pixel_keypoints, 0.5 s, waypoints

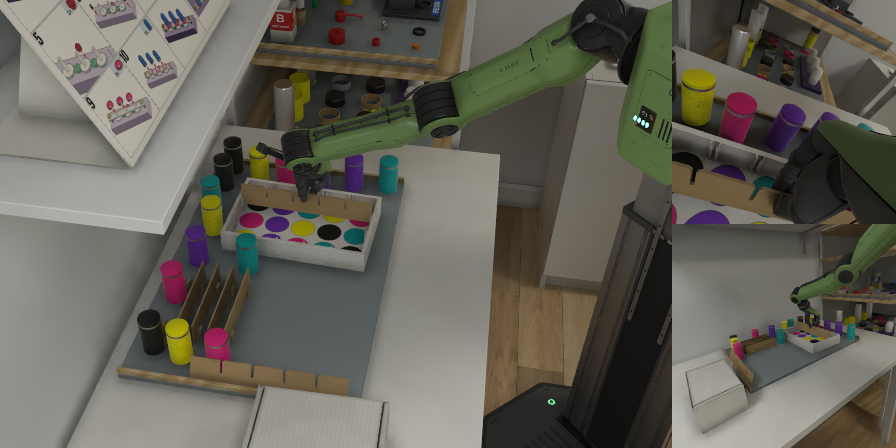R -69 -63 1891, -15 74 65, 44 -54 72, 0, tips 13 42 124, 21 54 125, 5 59 126, -10 40 66. Base. Camera 1293, 0 -75 -66

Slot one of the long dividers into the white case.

R477400504468468504472461504t502507498i500495497m500498499r500500501 B500500500
